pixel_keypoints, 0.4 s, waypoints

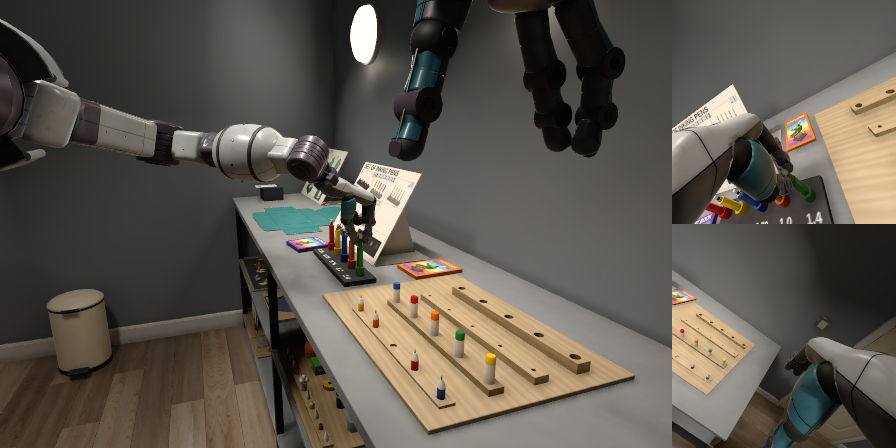R 115 -66 307, 2 97 23, 93 -10 35, 119, tips 21 -14 152, 30 130 154, 6 130 155. L 62 33 1108, 9 95 31, -83 24 -50, 0, tips 18 -44 153, 31 -68 156, 9 -56 87. Base. Camera 415, -2 -97 -23

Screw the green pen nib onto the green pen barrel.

R670111500 L519451500520519500526516500t491497500i506504500m500500500 B500500500
